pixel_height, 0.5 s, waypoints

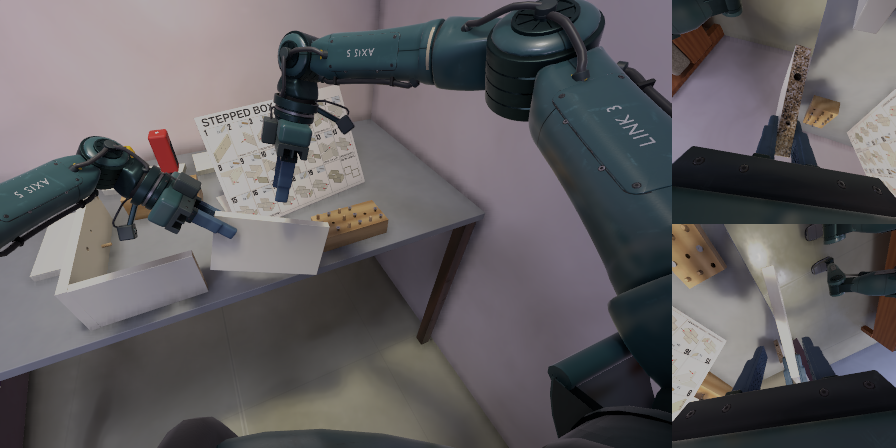R -98 323 454, -25 94 -24, 23 -18 -96, 50. L -194 385 419, 74 67 6, -23 17 96, 18. Base. Head -22 42. Camera 577, 0 67 74, 100 0 0

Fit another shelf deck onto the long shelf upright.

R272229172501500500500 L228226194500500499483 B500500500
